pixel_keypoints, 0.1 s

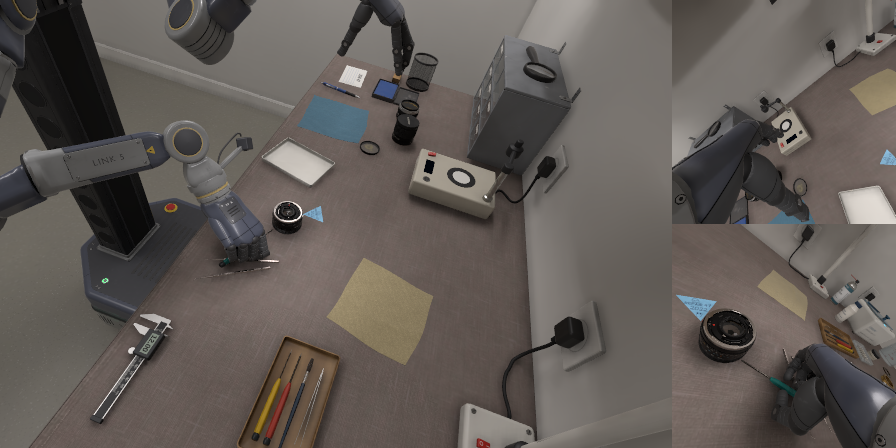R -177 54 711, -15 65 75, 78 54 -31, 6, tips 18 32 106, 18 62 107, 6 43 74, -10 40 66, -21 39 59. L 68 -318 697, -16 64 75, -94 -33 8, 96, tips 15 12 123, 21 -106 124, 4 -106 125, -13 -107 122, -28 -104 102. Camera 596, 16 -64 -75

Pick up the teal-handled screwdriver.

R408478501406535499414543502t500501500i500497500m500500499r500500499l500500500 L551150500506240500562266500
